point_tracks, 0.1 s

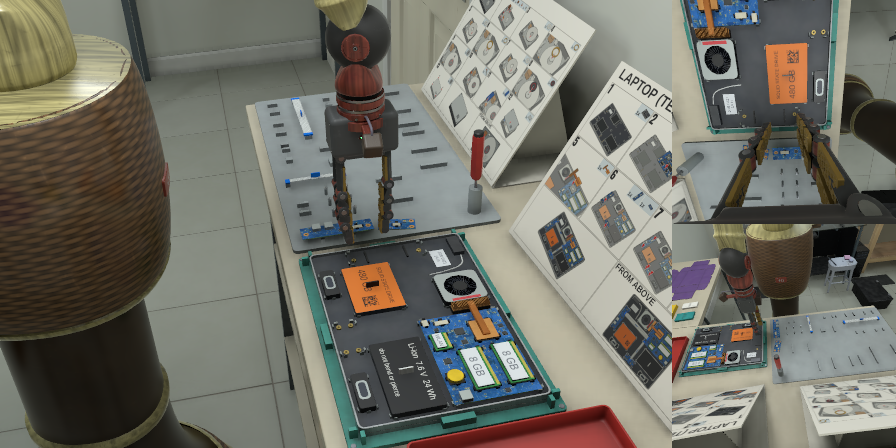R 42 -4 1090, 5 83 56, -98 15 -13, 42. Camera 1539, -5 -83 -56
0: (361.3, 147.1, 1.023)
1: (384.6, 217.0, 1.094)
2: (343.3, 223.3, 1.086)

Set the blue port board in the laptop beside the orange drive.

0: (335.9, 134.8, 1.059)
1: (359.5, 203.0, 1.131)
2: (319.4, 208.9, 1.123)
